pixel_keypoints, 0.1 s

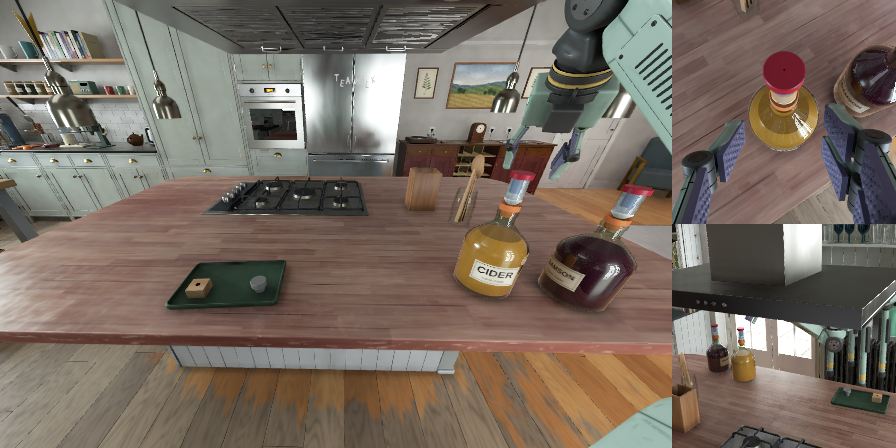R 368 -116 418, 31 52 79, 83 26 -49, 59. Base. Head 21 28. Camera 442, 0 -88 -47

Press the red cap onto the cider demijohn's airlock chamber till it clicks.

R728313492666402498726411485 E499500
